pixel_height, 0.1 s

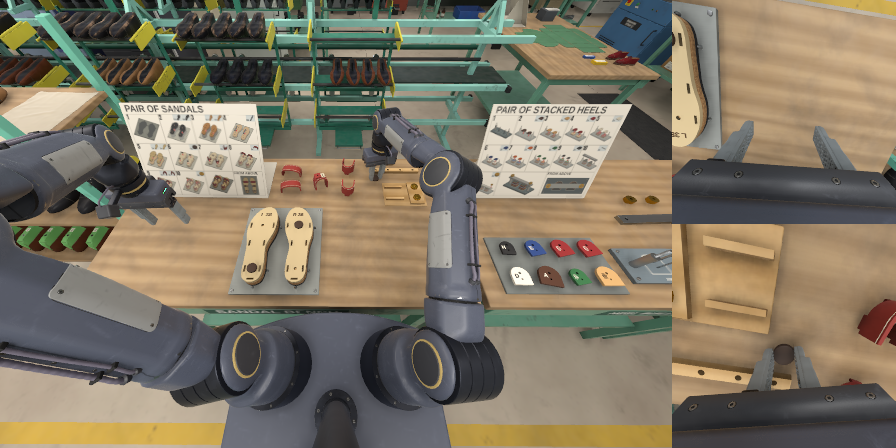R 152 607 627, 0 100 0, -97 0 -26, 25. L -438 480 338, 0 100 0, -100 0 -4, 76. Base. Head 0 56. Camera 627, 0 83 56, 100 0 0

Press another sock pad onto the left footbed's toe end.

R375174026500500500475 L168218147500500500500 B500500500
